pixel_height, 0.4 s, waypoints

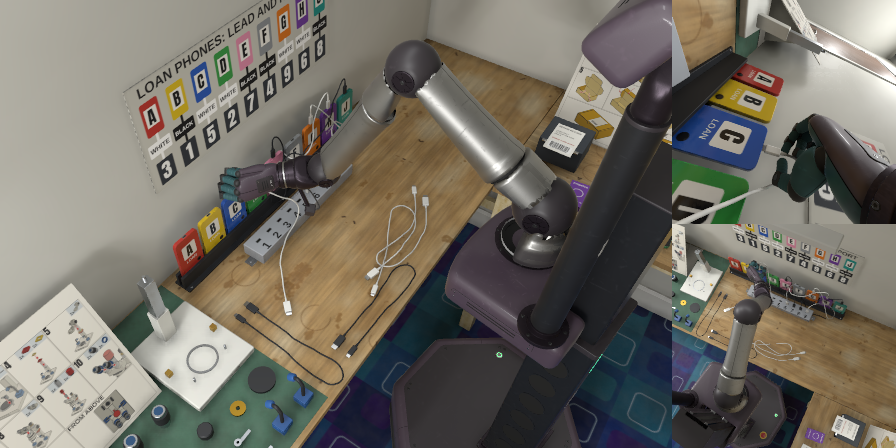R -254 985 965, -81 25 52, -57 -14 -81, 1, tips 18 32 107, 19 54 108, 6 43 74, -10 40 66, -21 39 60. Base. Camera 1168, 0 76 65, 100 0 0

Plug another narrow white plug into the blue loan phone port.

R225182176497500502499t500504500i501496499m500500500r500500500l501500499
